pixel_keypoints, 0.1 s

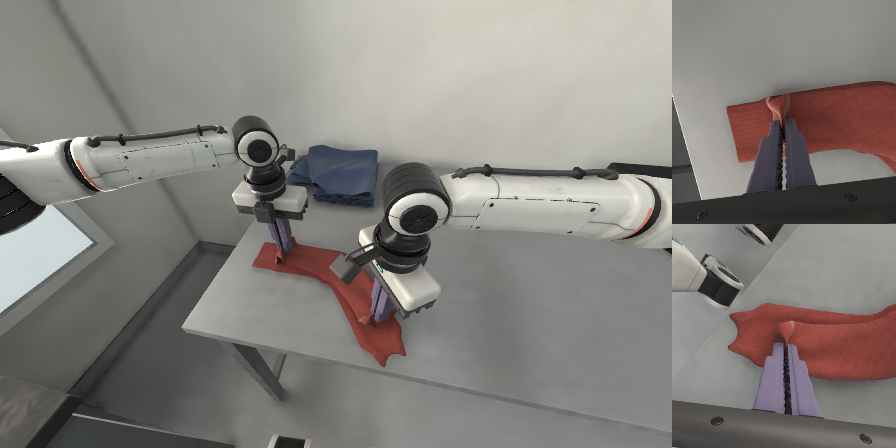R 81 162 415, 0 73 68, -39 -63 67, 3. L -121 52 532, 1 69 72, 98 12 -13, 5. Base. Head 6 43. Camera 439, 0 -73 -68

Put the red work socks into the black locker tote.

R548584513541643516536631506 L436484512452540508440537509 E501500
